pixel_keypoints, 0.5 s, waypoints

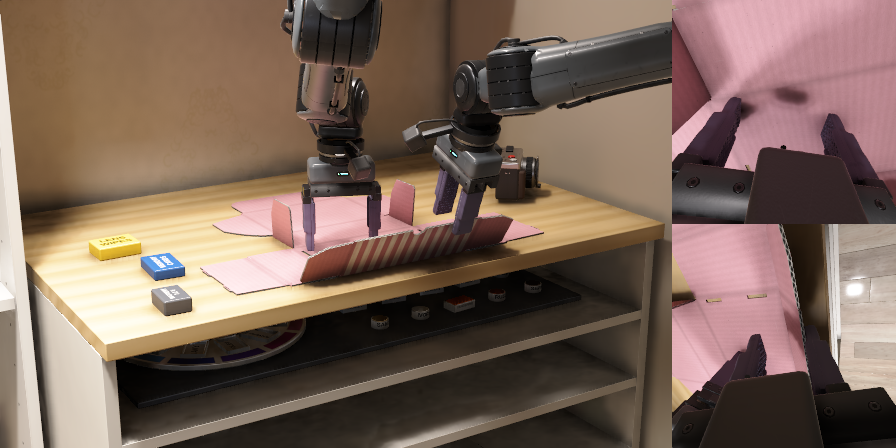R 167 -12 1597, -14 82 56, 46 56 -69, 41. L 9 23 1667, 1 95 30, 99 -5 11, 84. Base. Camera 527, -1 -96 -29

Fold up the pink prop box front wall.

R618363535585453529604486531 L505414498542528498469534498 B500500500
